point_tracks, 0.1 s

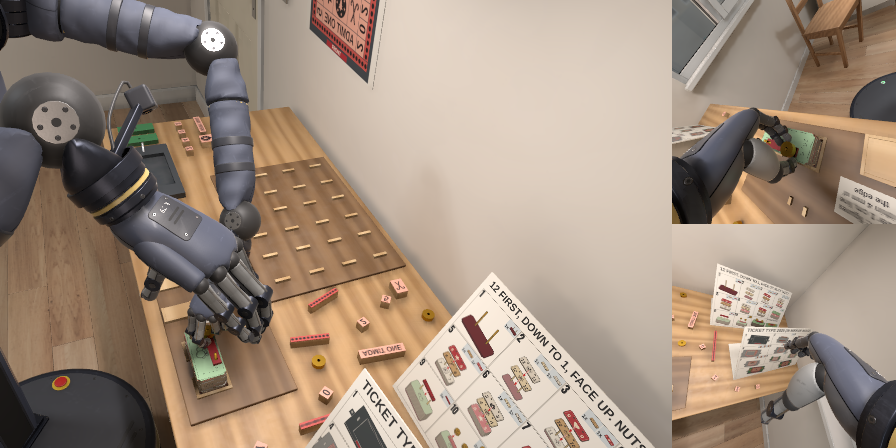R -133 80 539, -10 77 64, 98 19 -8, 96, tips 15 -12 123, 21 106 124, 4 106 125, -13 107 122, -28 104 102. L -239 199 994, -10 76 64, 34 -58 74, 27, tips 15 -26 124, 24 -67 125, 6 -68 125, -11 -43 56, -22 -42 51. Base. Camera 882, 10 -77 -64
0: (196.0, 208.9, 0.463)
1: (150.0, 289.9, 0.543)
2: (259.4, 312.7, 0.534)
3: (0.015, -0.012, 0.123)
4: (0.021, 0.106, 0.124)
5: (0.004, 0.106, 0.125)
6: (-0.013, 0.107, 0.122)
7: (-0.028, 0.104, 0.102)
10: (203.7, 284.8, 0.918)
11: (213.9, 320.0, 1.012)
12: (201.0, 338.0, 0.977)
13: (0.015, -0.026, 0.124)
14: (0.024, -0.067, 0.125)
15: (0.006, -0.068, 0.125)
16: (-0.011, -0.043, 0.056)
17: (-0.022, -0.042, 0.051)
base: (0.000, 0.000, 0.000)

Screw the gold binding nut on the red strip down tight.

0: (195.3, 209.2, 0.462)
1: (149.4, 290.2, 0.543)
2: (258.9, 313.0, 0.534)
10: (203.6, 284.8, 0.916)
11: (208.0, 319.1, 1.011)
12: (206.5, 339.9, 0.973)
13: (0.016, -0.025, 0.124)
14: (0.024, -0.069, 0.125)
16: (-0.010, -0.040, 0.061)
17: (-0.022, -0.040, 0.055)
